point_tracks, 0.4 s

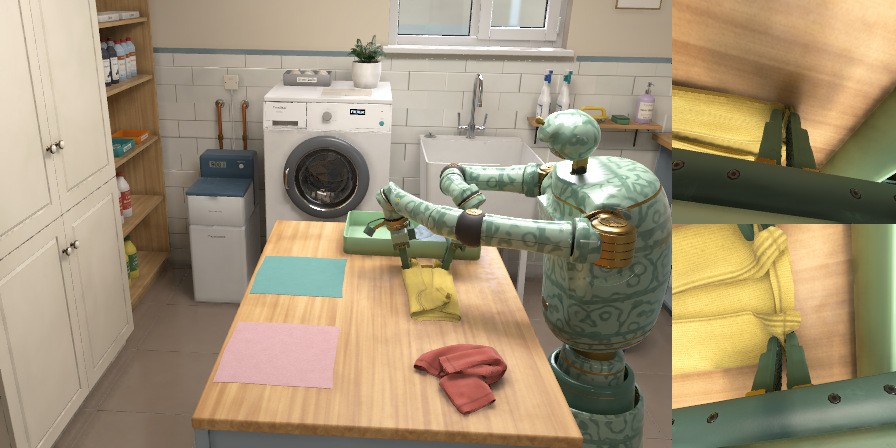R 319 119 1822, -26 90 35, 1 -36 93, 7. L 204 117 1825, 23 91 35, 3 -37 93, 6. Base. Camera 778, 1 -93 -36
0: (457.7, 226.9, 1.781)
1: (444.9, 265.8, 1.810)
2: (443.5, 261.9, 1.835)
10: (396.7, 225.8, 1.782)
11: (404.3, 261.0, 1.837)
12: (405.0, 264.9, 1.812)
base: (0.000, 0.000, 0.000)

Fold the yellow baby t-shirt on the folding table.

0: (457.4, 227.8, 1.778)
1: (444.7, 266.7, 1.807)
2: (443.3, 262.7, 1.833)
10: (396.6, 226.7, 1.780)
11: (404.1, 261.9, 1.835)
12: (404.8, 265.9, 1.810)
